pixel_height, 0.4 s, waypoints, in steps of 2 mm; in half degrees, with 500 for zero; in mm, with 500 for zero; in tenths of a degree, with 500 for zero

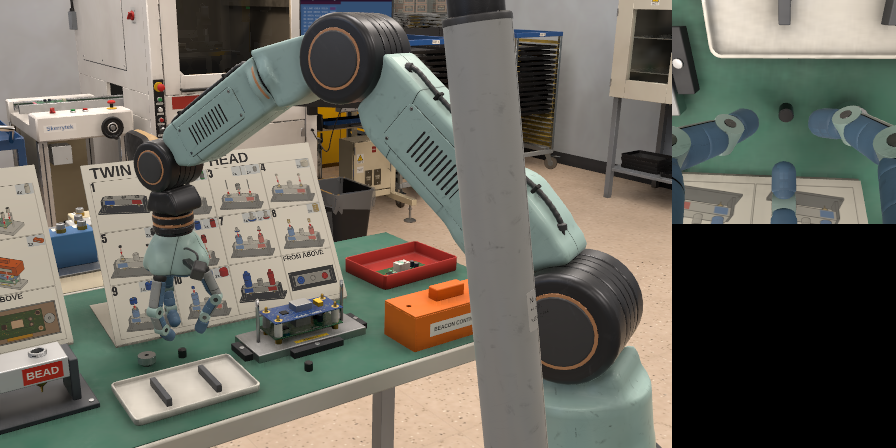R -236 481 1066, 1 100 0, -100 1 -3, 39, tips 0 -28 147, 24 13 147, -24 14 147. Base. Camera 1394, 0 29 96, 100 0 0

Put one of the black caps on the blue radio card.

R182345439500499501499t500500500i500500500m500501500 B500500500
